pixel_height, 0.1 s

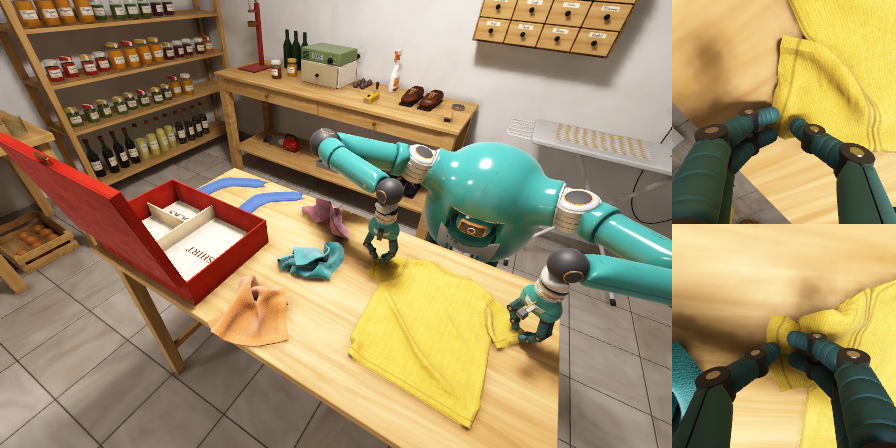R 167 682 693, 2 100 0, 92 -2 -39, 6, tips 0 -12 145, 12 11 146, -12 11 146. L 500 683 448, 1 100 0, -45 1 90, 10, tips 0 14 145, 12 -13 146, -12 -13 147. Base. Camera 714, 3 63 78, 100 -5 0

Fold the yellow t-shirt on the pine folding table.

R378257024500500500501t500500500i500501501m500500500 L519331025500500500499i500500500m500500500
